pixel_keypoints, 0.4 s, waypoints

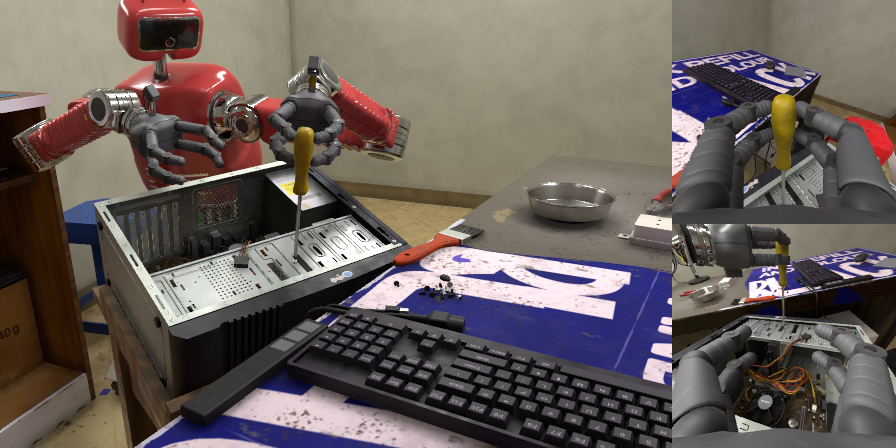R -236 -107 1040, 76 47 -44, -63 39 -68, 70, tips 18 -43 146, 18 43 147, -18 43 147, -18 -43 147. L -46 -109 869, -3 57 -82, -100 -9 -2, 20, tips 18 17 146, 18 -18 145, -18 -16 146, -18 17 146. Camera 1104, -2 -94 -33

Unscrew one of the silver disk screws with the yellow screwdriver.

R319363500383392502340419499t500499501i500500500m500500500r500500500 L505343492462382504476389494t500474486i502537479m502538477r502463478
